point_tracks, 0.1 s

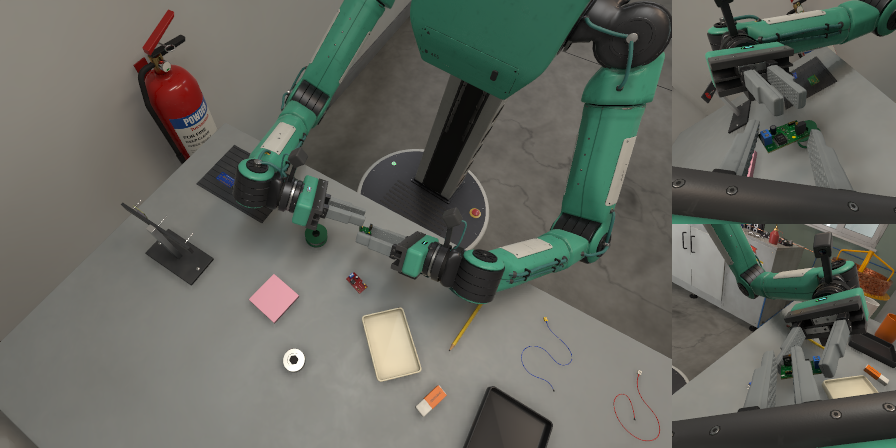R 43 -15 703, 95 29 12, -7 58 -81, 15. L 65 22 704, -85 -32 43, 50 -20 84, 49. Camera 768, 0 -46 -89
0: (298.0, 196.6, 0.689)
1: (357.5, 210.2, 0.717)
2: (357.0, 220.4, 0.689)
10: (427.2, 256.6, 0.653)
11: (375.6, 230.4, 0.733)
12: (360.6, 238.5, 0.675)

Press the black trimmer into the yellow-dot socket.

0: (280.9, 182.5, 0.681)
1: (341.8, 196.7, 0.710)
2: (340.7, 206.4, 0.681)
10: (430.9, 264.8, 0.639)
11: (377.2, 239.9, 0.719)
12: (363.5, 248.9, 0.670)
